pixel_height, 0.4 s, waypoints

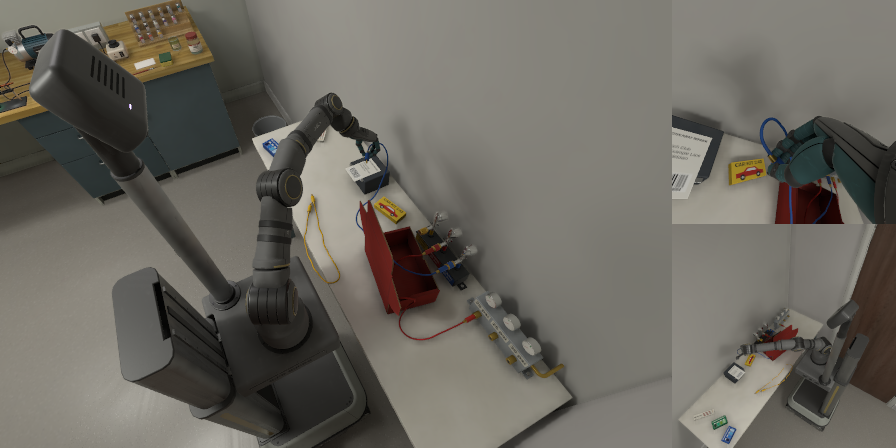R 59 790 835, 3 100 -1, 100 -4 -8, 7, tips 13 28 104, 20 47 105, 6 49 105. Base. Camera 1042, -5 82 58, 100 6 0

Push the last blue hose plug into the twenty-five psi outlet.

R382130353500480498493t502516494i499493497m499492496 B500501500
